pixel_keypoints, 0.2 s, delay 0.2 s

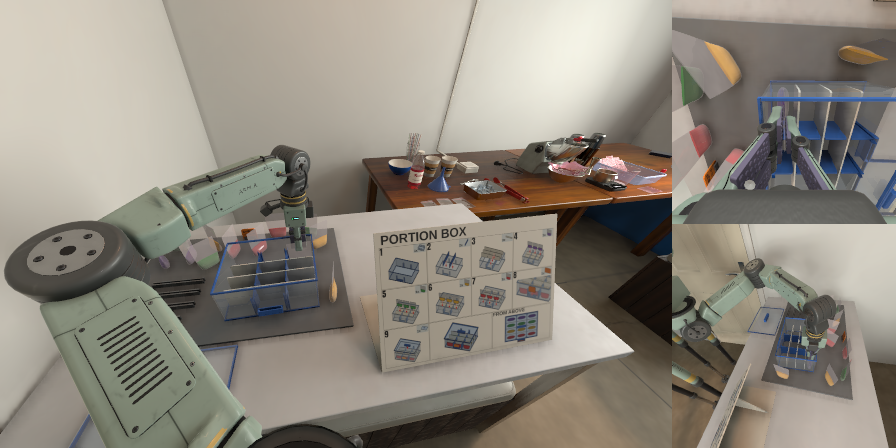R -109 59 652, -2 81 59, 17 58 -79, 2. Base. Camera 543, 0 -80 -60

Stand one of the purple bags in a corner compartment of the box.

R458478502462524507462535496 B500500500
